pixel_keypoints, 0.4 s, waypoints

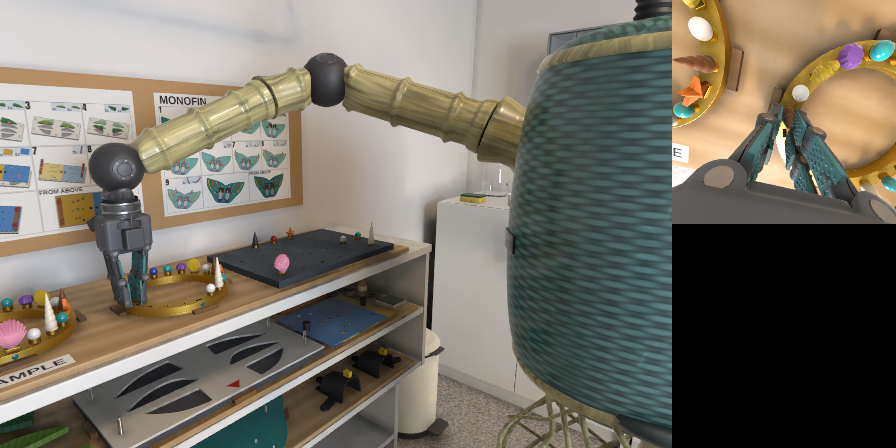R -381 128 793, -1 98 21, 68 -15 72, 15. Base. Camera 1162, 0 -98 -21

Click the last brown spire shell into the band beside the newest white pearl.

R287505500289601507300598493 B500500500
